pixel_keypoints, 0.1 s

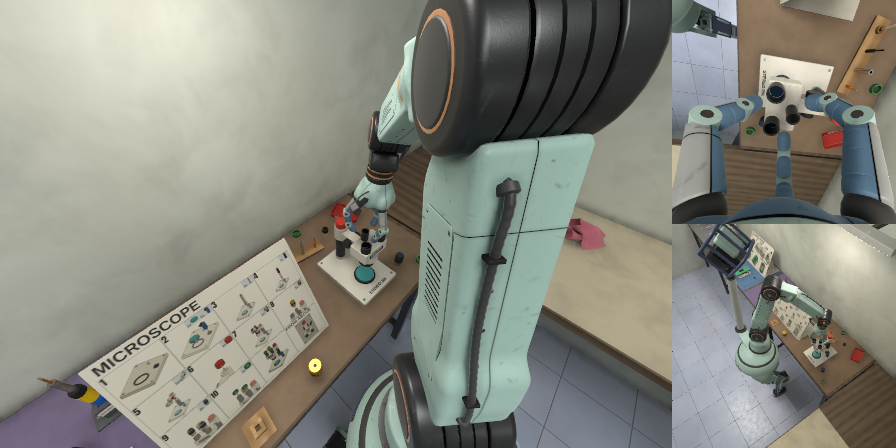R 81 12 666, -9 76 65, -41 -62 67, 55, tips 0 -36 147, 31 18 146, -30 17 146. Base. Camera 1543, 0 -70 -72

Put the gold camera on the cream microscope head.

R527457458527524481515506454t500512497i485491495m516491495 B500500500
